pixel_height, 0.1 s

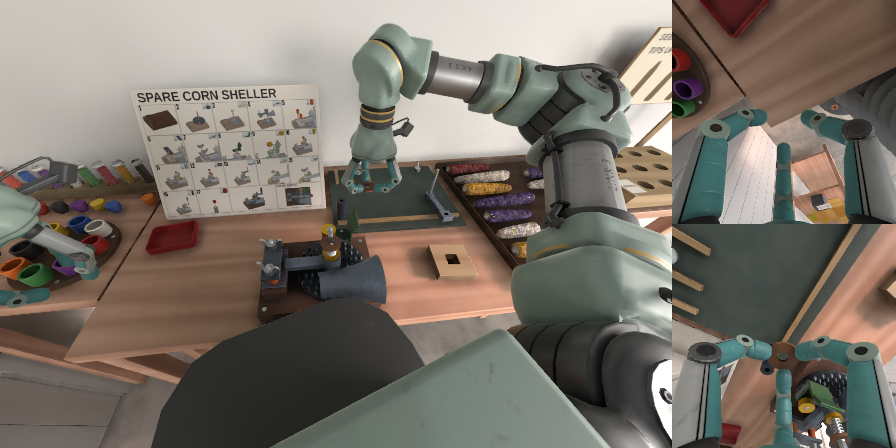R 72 323 412, 0 100 1, 7 1 -100, 29, tips 0 -24 132, 19 11 132, -19 10 132. L -386 282 163, -1 100 0, 99 1 11, 45, tips 0 30 146, 27 -15 147, -26 -16 146. Base. Head -22 47. Camera 430, 0 73 68, 100 0 0

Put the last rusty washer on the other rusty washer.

R355194133499500500485t500503499i495497498m504498498 L063273148500500500501t500500500i500500500m500500500 B500500500
